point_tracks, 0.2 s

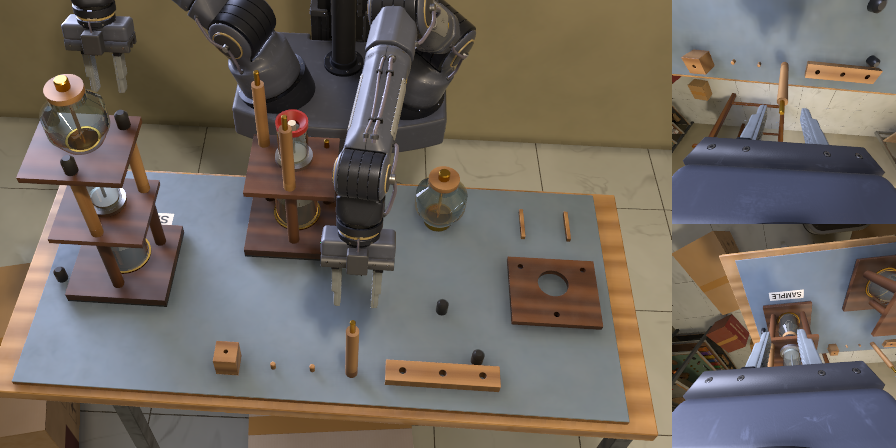R -406 -250 1392, -1 79 62, 100 6 -5, 38. L 31 117 1237, -3 84 55, 100 6 -4, 48. Base. Camera 1280, 0 -60 -80
0: (96.0, 19.5, 1.317)
1: (91.9, 82.3, 1.393)
2: (123.7, 83.9, 1.390)
10: (357.8, 233.7, 1.171)
11: (376.0, 297.8, 1.235)
12: (333.3, 295.1, 1.238)
base: (0.000, 0.000, 0.000)

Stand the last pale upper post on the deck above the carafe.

10: (355.6, 246.5, 1.186)
11: (373.6, 309.1, 1.250)
12: (331.5, 306.5, 1.253)
